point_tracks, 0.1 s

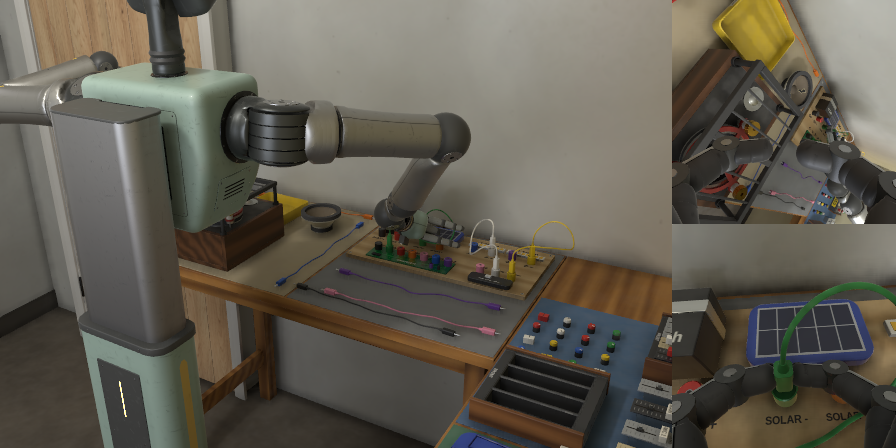R 240 17 1939, 47 18 86, 85 18 -50, 7, tips 0 -13 128, 23 102 130, 0 11 130, -23 101 130. L -370 -235 1953, 69 52 50, 67 -72 -19, 15, tips 0 18 129, 23 -102 129, 0 -15 130, -23 -103 129. Base. Camera 849, -3 -91 -40
0: (406.7, 221.3, 1.836)
1: (419.3, 228.5, 1.946)
2: (428.3, 230.3, 1.933)
3: (0.000, -0.013, 0.128)
4: (0.023, 0.102, 0.130)
5: (0.000, 0.011, 0.130)
6: (-0.023, 0.101, 0.130)
10: (163.5, 110.3, 1.893)
11: (203.4, 131.8, 1.949)
12: (195.2, 141.4, 1.956)
13: (0.000, 0.018, 0.129)
14: (0.023, -0.102, 0.129)
15: (0.000, -0.015, 0.130)
16: (-0.023, -0.103, 0.129)
base: (0.000, 0.000, 0.000)

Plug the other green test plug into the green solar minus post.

0: (406.1, 226.5, 1.838)
1: (419.8, 233.8, 1.947)
2: (426.5, 235.1, 1.937)
3: (0.000, 0.005, 0.114)
4: (0.023, 0.095, 0.136)
5: (0.000, -0.018, 0.107)
6: (-0.023, 0.096, 0.135)
10: (163.7, 110.4, 1.893)
11: (203.6, 131.9, 1.950)
12: (195.4, 141.4, 1.957)
16: (-0.023, -0.104, 0.128)
